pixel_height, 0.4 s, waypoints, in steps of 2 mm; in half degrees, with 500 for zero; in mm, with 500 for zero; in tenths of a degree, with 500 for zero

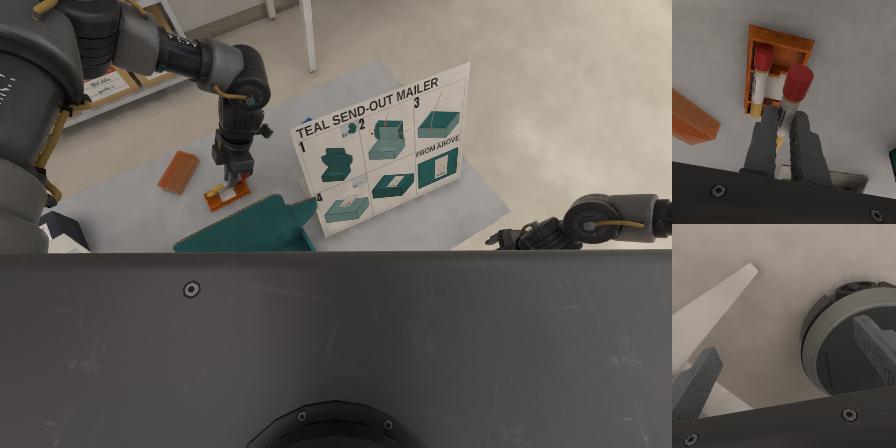R 425 741 163, 0 100 0, 1 0 -100, 110. L -270 632 357, -38 90 -23, 51 -1 -86, 12. Base. Camera 1490, 0 94 35, 100 0 0

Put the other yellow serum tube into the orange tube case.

R494263375 L225189411500500500496 B500500500
